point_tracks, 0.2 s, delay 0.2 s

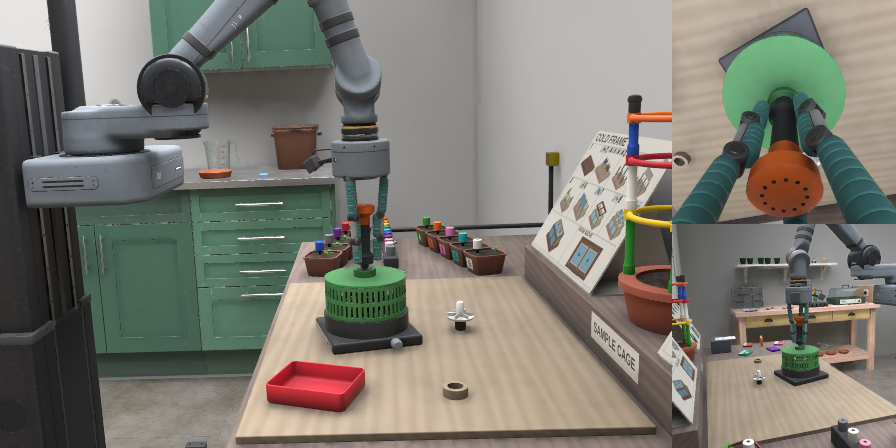R 50 51 1241, 4 98 18, -46 -14 88, 30. Base. Camera 439, -4 -98 -18
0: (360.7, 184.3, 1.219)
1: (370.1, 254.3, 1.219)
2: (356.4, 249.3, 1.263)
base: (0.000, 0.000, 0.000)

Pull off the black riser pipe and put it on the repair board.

0: (367.8, 167.1, 1.208)
1: (376.0, 237.3, 1.212)
2: (364.3, 233.6, 1.248)
